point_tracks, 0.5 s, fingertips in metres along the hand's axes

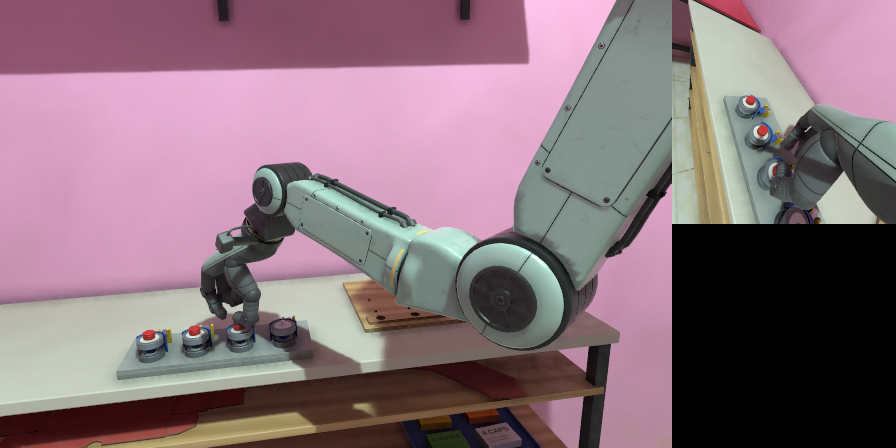R -171 162 746, 3 97 23, -75 -13 65, 12, tips 22 35 126, 23 80 131, 8 53 89, -13 49 79. Base. Camera 378, -4 -97 -23
0: (225.3, 251.5, 0.719)
1: (237.4, 323.7, 0.736)
2: (225.7, 318.5, 0.757)
3 thumb: (0.022, 0.035, 0.126)
4 index: (0.023, 0.080, 0.131)
5 middle: (0.008, 0.053, 0.089)
6 ring: (-0.013, 0.049, 0.079)
base: (0.000, 0.000, 0.000)

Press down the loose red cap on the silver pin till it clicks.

0: (227.2, 263.1, 0.721)
1: (240.2, 335.2, 0.736)
2: (227.1, 329.1, 0.760)
3 thumb: (0.023, 0.032, 0.131)
6 ring: (-0.013, 0.049, 0.080)
